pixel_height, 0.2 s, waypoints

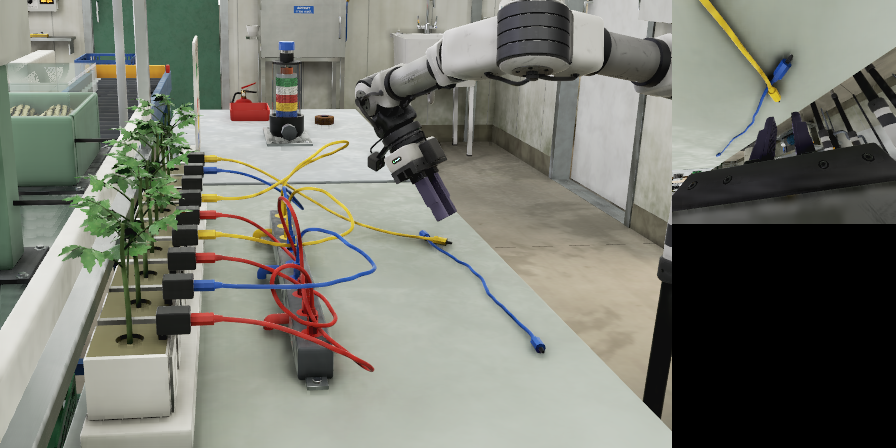R 185 371 1323, 49 81 -31, 54 0 84, 22. Base. Camera 432, 0 29 96, 100 -2 0

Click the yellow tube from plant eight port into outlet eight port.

R441215052500496501500
